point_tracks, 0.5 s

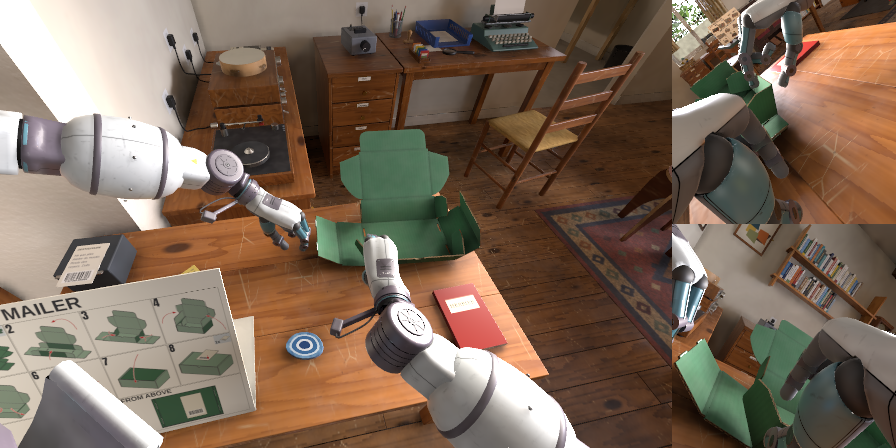R 85 81 701, 2 8 100, 3 -100 8, 19, tips 22 30 153, 23 86 155, 8 54 93. L -112 54 775, 15 67 73, -97 -2 22, 15, tips 21 -34 153, 23 -83 155, 9 -55 93. Base. Head 29 49. Camera 1439, 0 -66 -75
0: (377.2, 259.4, 0.582)
1: (370.8, 266.0, 0.700)
2: (371.2, 249.1, 0.703)
3: (0.022, 0.030, 0.153)
4: (0.023, 0.086, 0.155)
5: (0.008, 0.054, 0.093)
10: (278.5, 211.6, 0.688)
11: (285.7, 243.6, 0.779)
12: (298.3, 244.0, 0.771)
13: (0.021, -0.034, 0.153)
14: (0.023, -0.083, 0.155)
15: (0.009, -0.055, 0.093)
base: (0.000, 0.000, 0.000)
head: (0.498, 0.847)

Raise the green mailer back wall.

0: (414.3, 214.8, 0.584)
1: (400.1, 231.8, 0.699)
2: (399.0, 223.6, 0.703)
3: (0.021, 0.044, 0.153)
4: (0.025, 0.071, 0.155)
5: (0.008, 0.055, 0.093)
10: (299.7, 192.3, 0.665)
11: (306.9, 227.6, 0.756)
12: (320.3, 226.1, 0.749)
13: (0.021, -0.033, 0.153)
14: (0.023, -0.082, 0.155)
head: (0.496, 0.844)
